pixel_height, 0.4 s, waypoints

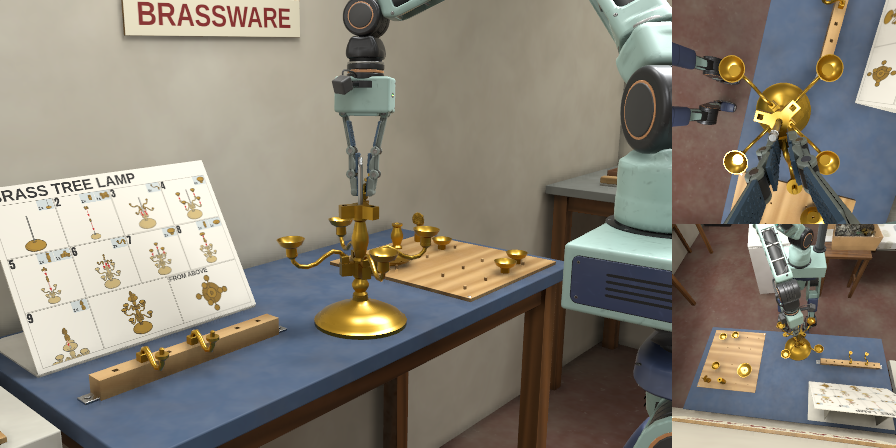R 46 224 1244, -2 100 -9, -97 0 25, 13. Base. Camera 460, 0 23 97, 100 1 0

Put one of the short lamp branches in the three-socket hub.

R362185232500500500487 B500500500
